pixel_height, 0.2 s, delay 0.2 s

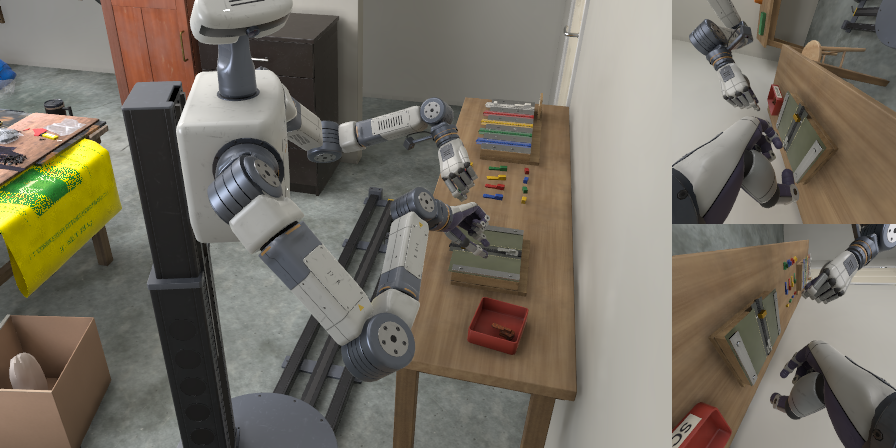R 308 798 1160, 74 64 -21, 28 0 96, 14, tips 15 26 125, 15 68 125, 6 43 74, -10 40 66, -22 39 59. L 319 808 1403, 59 79 -18, 29 0 96, 20, tips 17 -22 106, 17 -71 108, 7 -44 74, -10 -41 66, -21 -39 60. Base. Camera 925, -1 54 84, 100 1 0

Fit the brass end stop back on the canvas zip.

R482246127500500500499t500499499i500499500m500500500r500500499l500500500 L468192118499500495501t500500500i500499500m500500499r500500500l500500500 B500500500
